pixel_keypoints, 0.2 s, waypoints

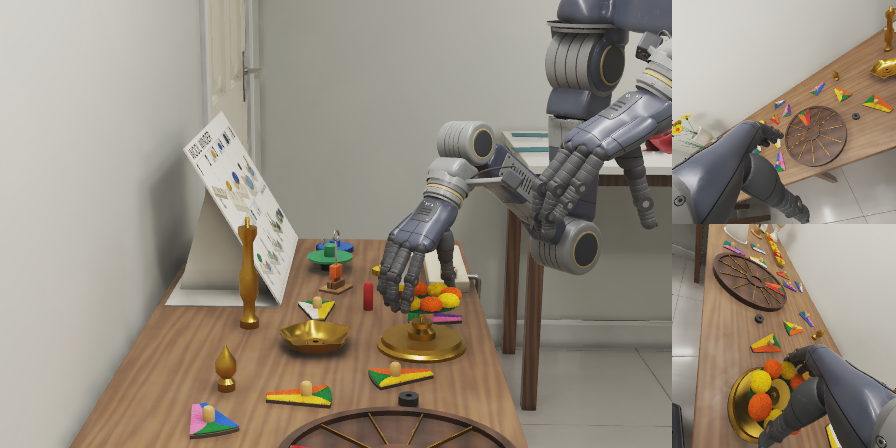R 131 103 1472, 0 97 25, -66 19 -72, 96, tips 15 -14 122, 21 103 124, 4 104 125, -12 99 121, -27 98 106. L 268 -4 1047, 0 97 25, 99 -4 14, 96, tips 15 12 123, 21 -106 124, 4 -106 125, -13 -107 122, -28 -104 102. Base. Camera 1330, 0 -97 -25

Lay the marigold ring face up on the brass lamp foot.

R589502502608607500564634504t499514503i499493502m500496501r501497501l500500500 L763321500 B500500500
